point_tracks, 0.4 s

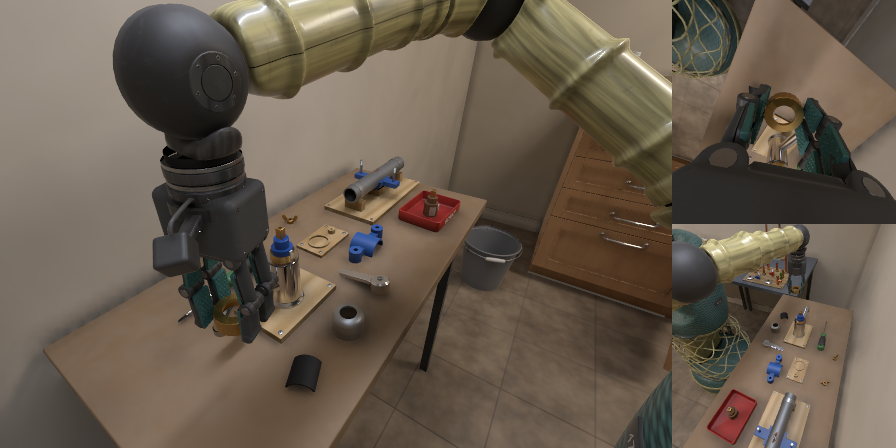R -111 91 352, -1 85 53, -94 -19 28, 45. Camera 1199, 0 -86 -52
0: (213.3, 210.2, 0.289)
1: (259.5, 313.9, 0.343)
2: (208.7, 298.6, 0.361)

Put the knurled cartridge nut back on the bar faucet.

0: (247.5, 132.7, 0.353)
1: (281.5, 222.6, 0.423)
2: (237.9, 228.5, 0.410)
